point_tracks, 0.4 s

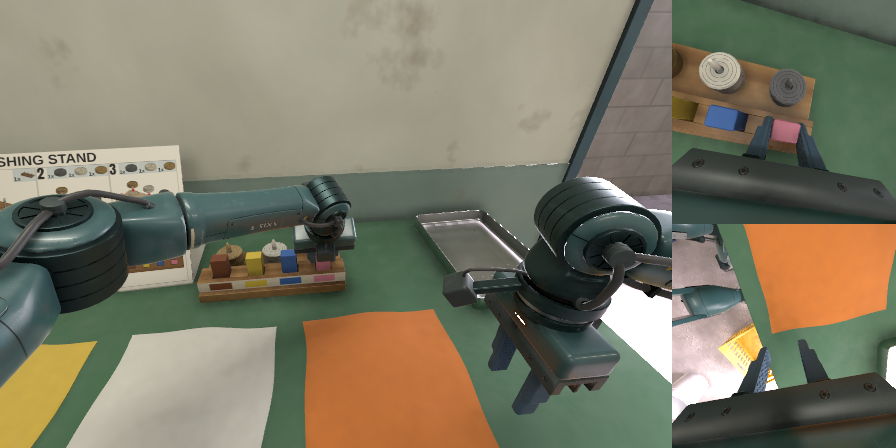R 199 178 348, 1 85 52, -10 -52 85, 40. L -28 67 646, -6 49 87, 99 -7 11, 32. Base. Head -6 31. Camera 467, 0 -85 -52
0: (548.5, 305.0, 0.285)
1: (527.4, 407.3, 0.323)
2: (496.4, 356.8, 0.374)
10: (323.2, 228.1, 0.542)
11: (333.9, 254.1, 0.649)
12: (309.4, 256.0, 0.643)
base: (0.000, 0.000, 0.000)
head: (-0.101, 0.549)

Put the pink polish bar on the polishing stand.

10: (323.1, 228.3, 0.542)
11: (337.8, 253.9, 0.650)
12: (305.3, 256.4, 0.643)
head: (-0.100, 0.551)
